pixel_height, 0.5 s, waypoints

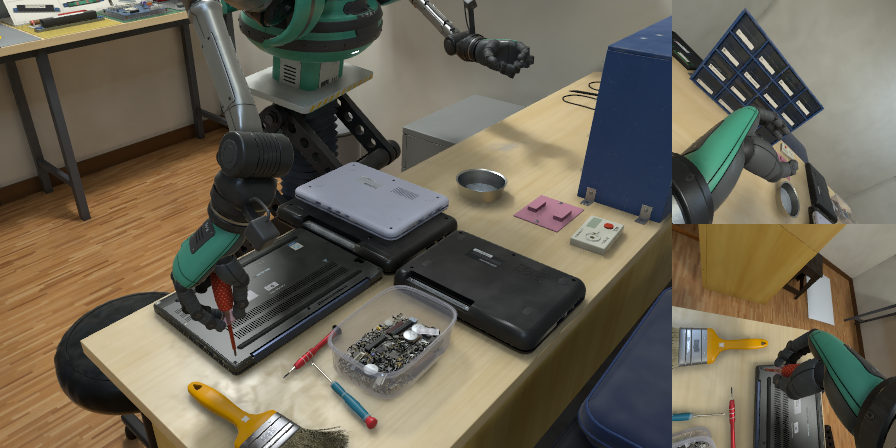R -149 484 595, 20 97 16, -95 23 -22, 10, tips 16 33 124, 24 58 125, 6 56 125, -10 44 56, -22 42 51. L 365 377 1314, -19 2 -98, -98 3 20, 42, tips 15 -18 124, 23 -75 126, 6 -75 125, -10 -40 66, -21 -39 60. Base. Camera 584, -1 51 86, 100 2 0

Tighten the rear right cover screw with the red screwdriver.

R224314099498431500491t502516494i498491497m500495497r500500500l500500500 L506059207500500500501t500500500i500500500m500500500r500500500l500500500 B500500500
